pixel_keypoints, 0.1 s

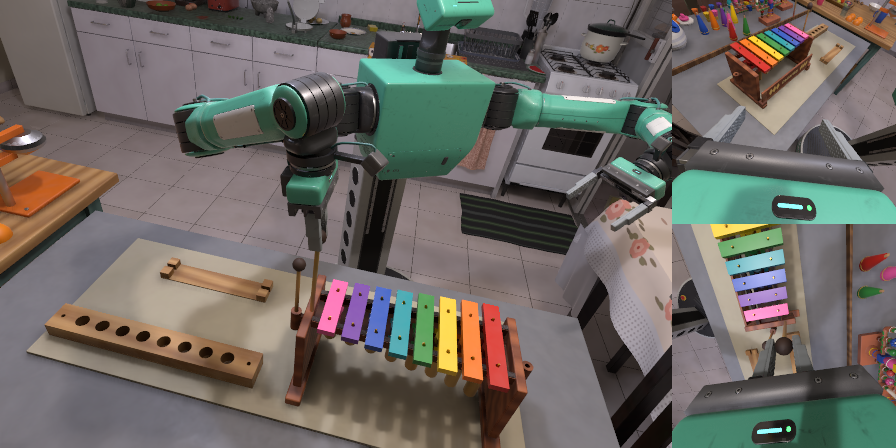R -28 20 648, 3 81 58, -22 57 -79, 25. L 554 -34 893, -81 58 8, -36 -59 72, 110. Base. Camera 811, 10 -79 -60

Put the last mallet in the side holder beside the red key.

R514409484518503483513524489 L803425499732450499780501499 B500500500
